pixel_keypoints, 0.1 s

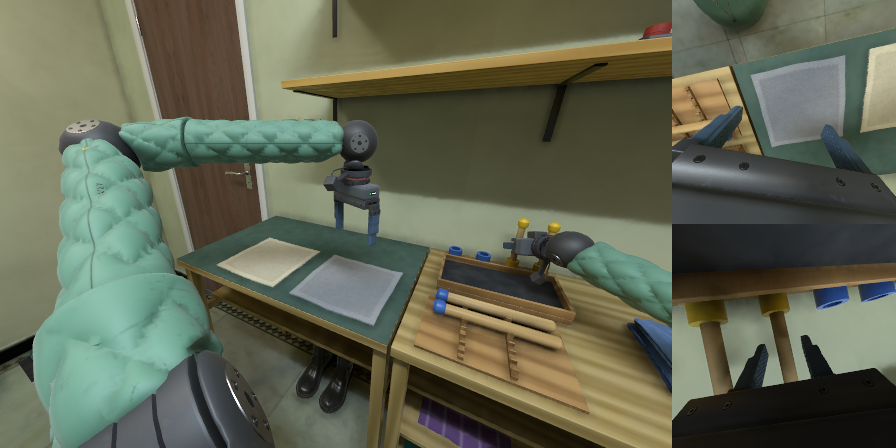R 576 70 782, 13 5 99, -99 -5 13, 47. L 45 18 602, 0 93 36, -60 -29 75, 110. Base. Camera 452, 0 -93 -37

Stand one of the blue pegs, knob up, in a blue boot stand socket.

R705534496689532497667530497 L519437499502498499536523499 B500500500
